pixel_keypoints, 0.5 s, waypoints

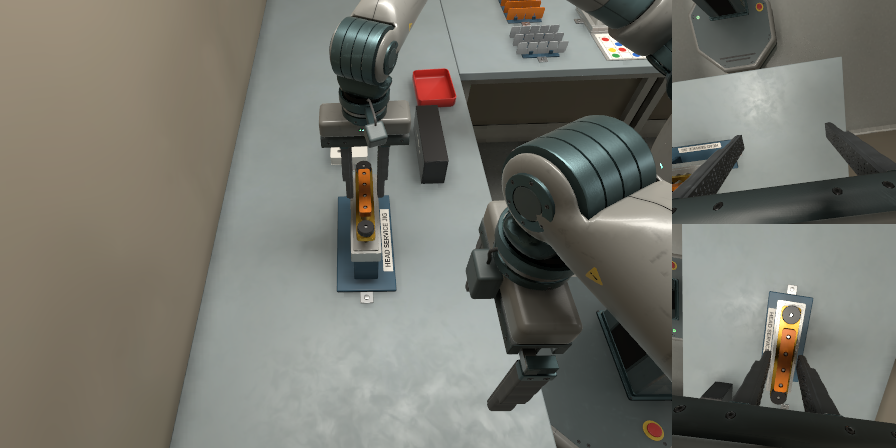R 50 -61 763, 6 60 80, -100 2 6, 40. L 171 128 499, 6 60 79, -1 80 -61, 128. Base. Camera 729, -5 -61 -79

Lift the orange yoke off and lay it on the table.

R527368502546446502510448502 L679589500664771500639582500 B500500500
